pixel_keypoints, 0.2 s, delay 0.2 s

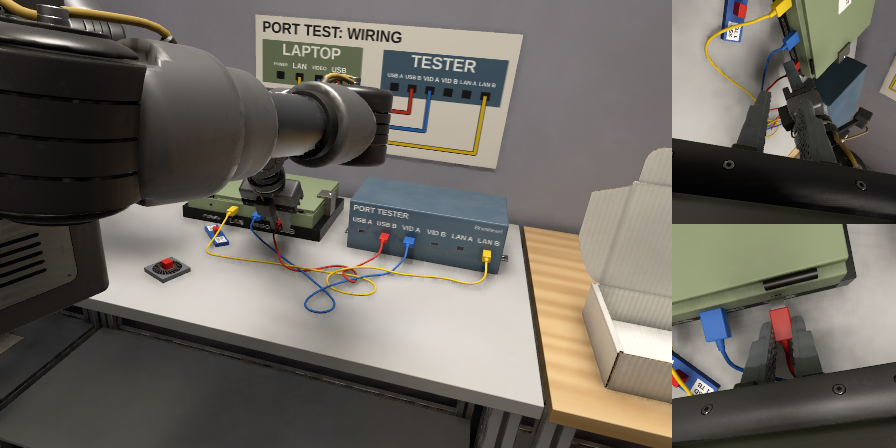R -115 -1 1010, 9 60 79, 96 17 -24, 16. L -258 -99 907, 59 53 61, 62 -78 9, 26. Base. Camera 476, 6 -91 -42

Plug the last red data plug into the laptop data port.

R435437509441493506450496510 L309357500
